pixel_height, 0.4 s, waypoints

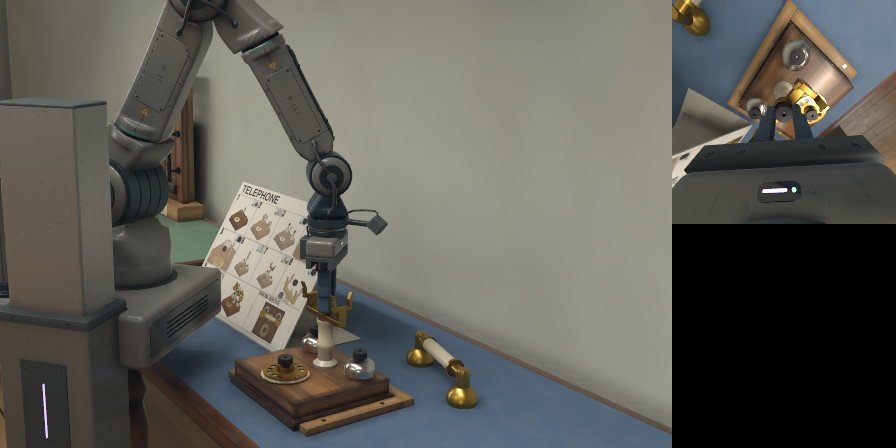R -7 446 1324, 0 100 -1, -23 0 -97, 23. Base. Camera 606, 0 23 97, 100 -2 0

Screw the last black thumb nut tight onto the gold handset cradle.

R326302159500594500490 B500500500
